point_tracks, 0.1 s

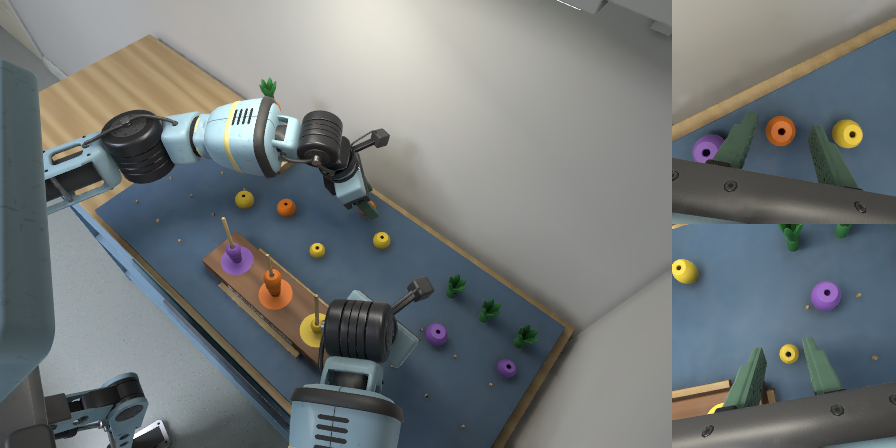R 86 165 721, 28 19 94, 75 57 -34, 40. L 66 -47 892, 44 43 79, 15 83 -54, 54. Base. Camera 774, 3 -55 -84
0: (373.5, 327.0, 0.609)
1: (374.1, 313.3, 0.732)
2: (403.2, 337.2, 0.711)
10: (342.3, 167.4, 0.797)
11: (371.7, 214.5, 0.872)
12: (364.5, 184.9, 0.912)
base: (0.000, 0.000, 0.000)

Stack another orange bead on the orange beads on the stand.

0: (373.5, 327.0, 0.609)
1: (374.1, 313.3, 0.731)
2: (403.2, 337.3, 0.711)
10: (341.9, 173.9, 0.813)
11: (370.9, 219.7, 0.887)
12: (363.8, 190.4, 0.927)
